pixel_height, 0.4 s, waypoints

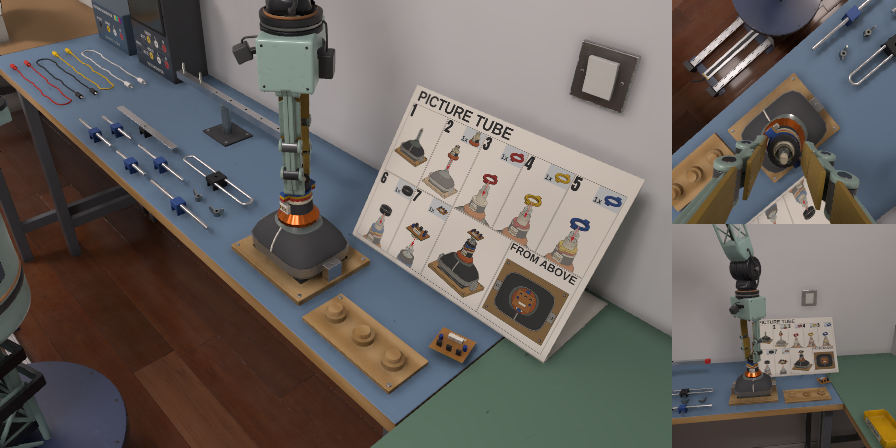R -59 526 855, 1 100 0, 12 0 99, 49. Base. Camera 710, 1 60 80, 100 -1 0

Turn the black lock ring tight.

R296170184500500500484
